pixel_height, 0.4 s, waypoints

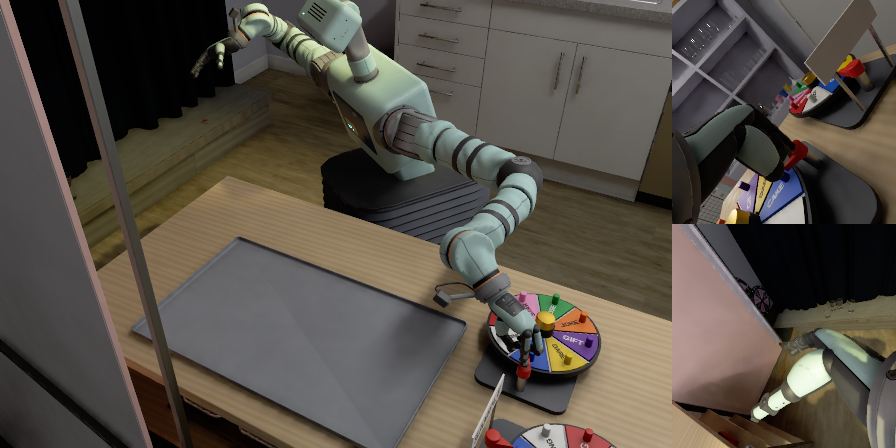R -369 671 1646, -27 42 -87, -84 34 42, 81, tips 13 -10 103, 18 89 104, 3 90 105. L 295 804 706, 21 94 -26, -60 34 72, 0, tips 18 -37 68, 14 -42 105, 5 -36 63. Base. Camera 881, -1 59 81, 100 2 0

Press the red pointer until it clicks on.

R206069210500500500500 L522365064501500500500t500500500i501502499m500500500 B500500500
